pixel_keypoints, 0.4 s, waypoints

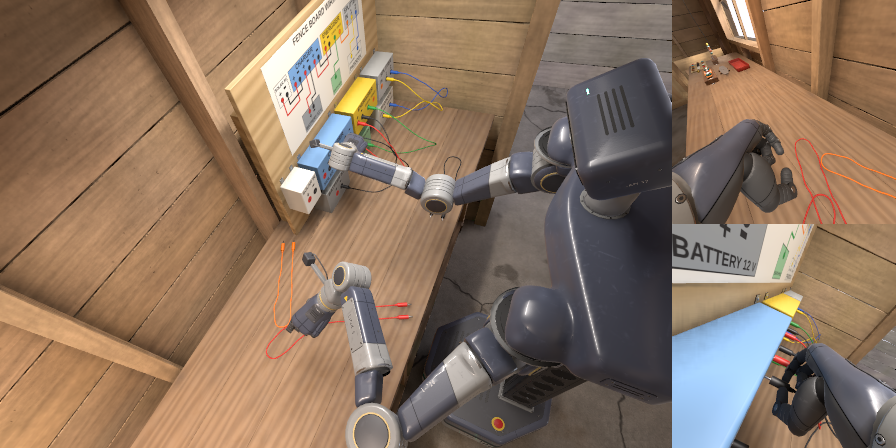R 48 -249 1233, 1 26 97, 38 -90 23, 1, tips 18 35 106, 19 57 109, 7 45 62, -10 43 56, -22 42 51. L -88 246 921, -17 29 94, 67 -66 33, 11, tips 17 -29 107, 17 -65 108, 6 -43 74, -10 -41 66, -22 -39 59. Base. Camera 1047, -16 -57 -81

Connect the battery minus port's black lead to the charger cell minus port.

R513370500511396501512393499t501507497i501492495m500500500r500500500l501500500 L470632500469630499463640502t500501501i500499500m500500499r500500500l500500499 B500500500
